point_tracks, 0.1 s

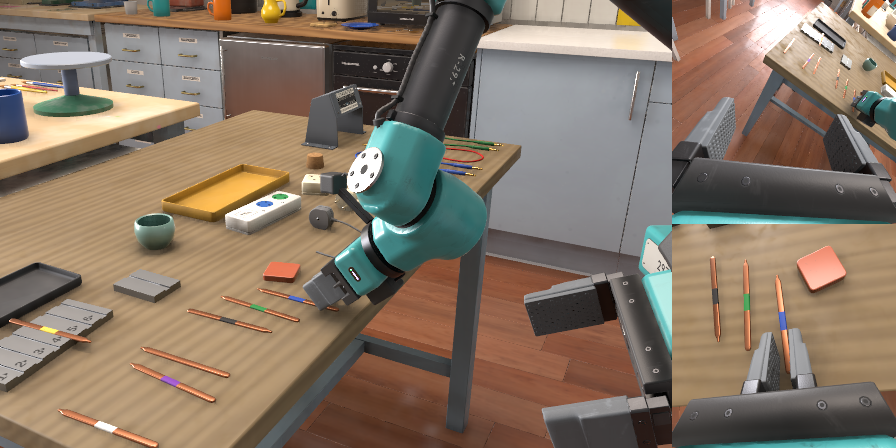R -15 81 810, -66 49 57, 45 -34 82, 14. L 155 100 461, -91 25 32, 11 -60 79, 94. Camera 1214, 1 -92 -39
0: (391.7, 242.9, 0.742)
1: (316.2, 294.3, 0.796)
2: (328.9, 282.6, 0.824)
10: (743.9, 332.2, 0.422)
11: (543.2, 307.8, 0.506)
12: (567.9, 434.3, 0.416)

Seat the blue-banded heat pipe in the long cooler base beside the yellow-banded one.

0: (392.1, 245.5, 0.743)
1: (316.7, 296.7, 0.797)
2: (329.4, 284.9, 0.825)
